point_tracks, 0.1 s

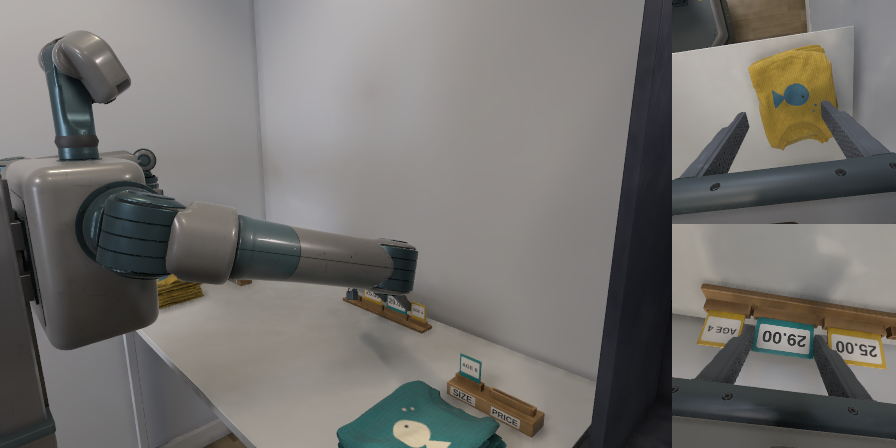R 182 235 1310, 54 57 61, -67 -15 73, 80. L -611 46 1440, 2 98 21, -67 -15 73, 100. Base. Camera 582, -2 -97 -22
0: (375.8, 281.1, 1.236)
1: (407.9, 305.3, 1.274)
2: (382.7, 295.9, 1.346)
10: (147.9, 201.2, 1.414)
11: (145.6, 233.7, 1.484)
12: (158.7, 239.9, 1.396)
base: (0.000, 0.000, 0.000)

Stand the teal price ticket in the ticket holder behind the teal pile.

0: (376.0, 280.7, 1.236)
1: (407.6, 304.7, 1.275)
2: (383.3, 295.7, 1.344)
